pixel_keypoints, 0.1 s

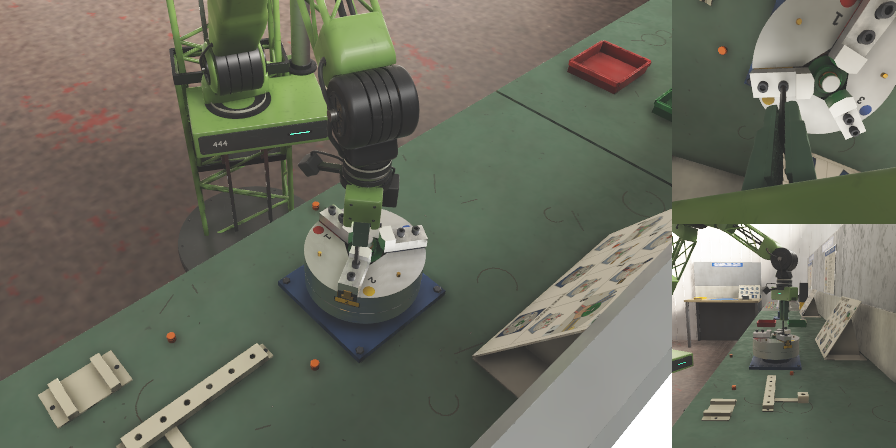R 36 28 881, -3 69 72, 10 -71 69, 5. Base. Camera 838, 2 -70 -72

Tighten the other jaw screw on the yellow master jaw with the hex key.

R528437500520534502526520497 B500500500
